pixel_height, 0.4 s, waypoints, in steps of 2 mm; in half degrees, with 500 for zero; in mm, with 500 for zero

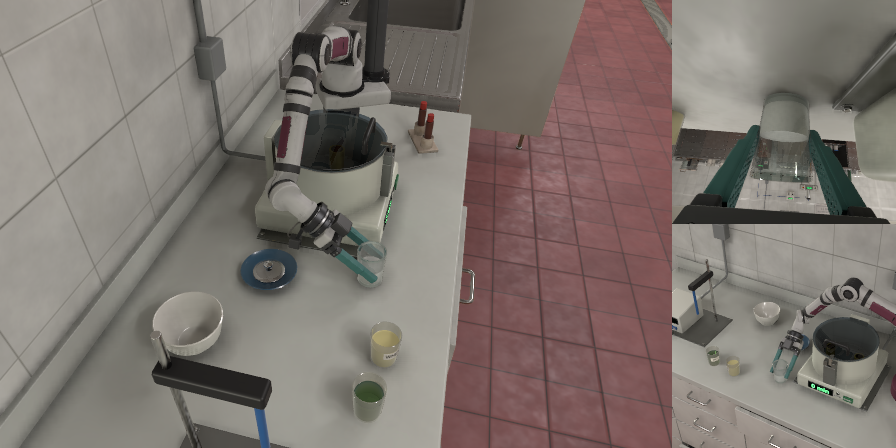R 90 759 725, 75 63 -20, 26 0 97, 56. Camera 1679, 1 66 75, 100 -1 0

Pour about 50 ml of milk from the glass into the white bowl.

R373263463500500500490
